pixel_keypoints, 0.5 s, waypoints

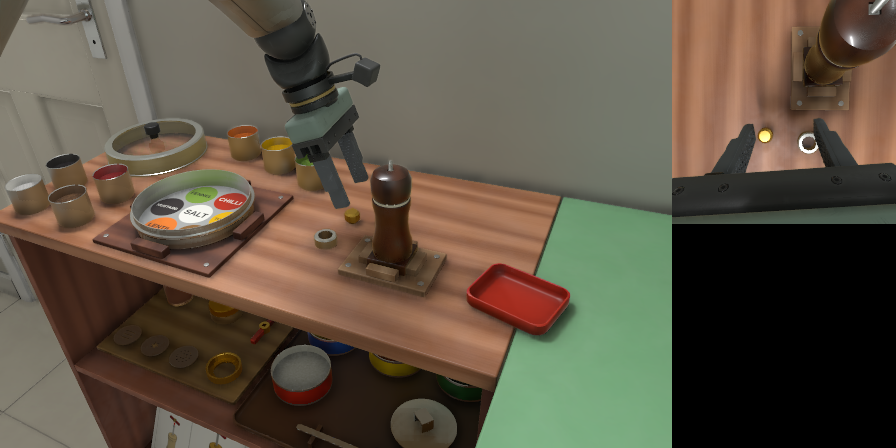R 19 -52 774, 37 84 40, -38 53 -76, 63. Camera 462, -7 -83 -55

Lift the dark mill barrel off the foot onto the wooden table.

R470329479537427438502470443
